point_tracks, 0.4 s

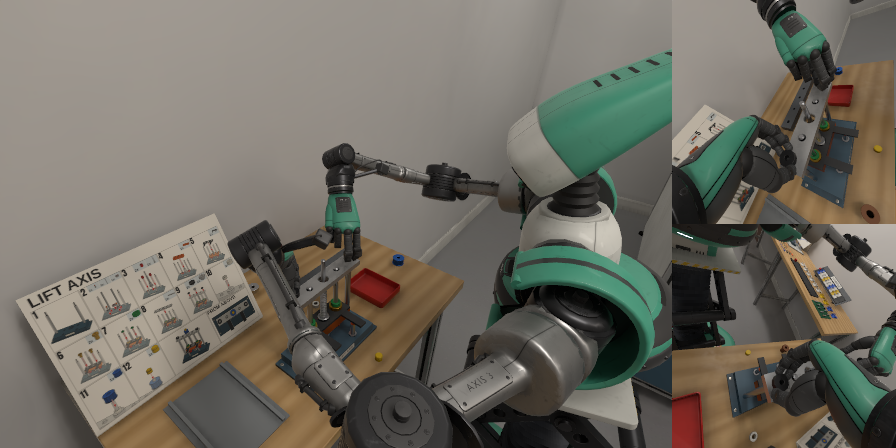R 31 65 890, 0 85 52, 11 52 -85, 19, tips 16 30 124, 24 63 125, 7 64 125, -10 43 56, -22 42 51. L -89 136 766, 15 83 53, 11 52 -85, 19, tips 15 -29 124, 24 -63 125, 6 -63 125, -10 -43 56, -22 -42 51. Base. Camera 1498, 1 -86 -51
0: (349.4, 206.0, 0.827)
1: (347.1, 246.0, 0.907)
2: (349.4, 255.7, 0.874)
3: (0.016, 0.030, 0.124)
4: (0.024, 0.063, 0.125)
5: (0.007, 0.064, 0.125)
6: (-0.010, 0.043, 0.056)
7: (-0.022, 0.042, 0.051)
10: (277.1, 242.3, 0.702)
11: (291.1, 296.7, 0.750)
12: (291.0, 283.8, 0.783)
13: (0.015, -0.029, 0.124)
14: (0.024, -0.063, 0.125)
15: (0.006, -0.063, 0.125)
16: (-0.010, -0.043, 0.056)
17: (-0.022, -0.042, 0.051)
base: (0.000, 0.000, 0.000)

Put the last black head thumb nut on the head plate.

0: (349.4, 205.8, 0.827)
1: (347.5, 247.6, 0.900)
2: (348.9, 253.6, 0.880)
3: (0.019, 0.056, 0.114)
4: (0.022, 0.050, 0.120)
5: (0.005, 0.051, 0.120)
6: (-0.010, 0.042, 0.056)
7: (-0.021, 0.041, 0.051)
10: (277.1, 242.0, 0.703)
11: (291.0, 293.9, 0.756)
12: (290.9, 286.0, 0.776)
13: (0.018, -0.055, 0.114)
14: (0.022, -0.049, 0.120)
15: (0.006, -0.051, 0.120)
17: (-0.021, -0.042, 0.051)
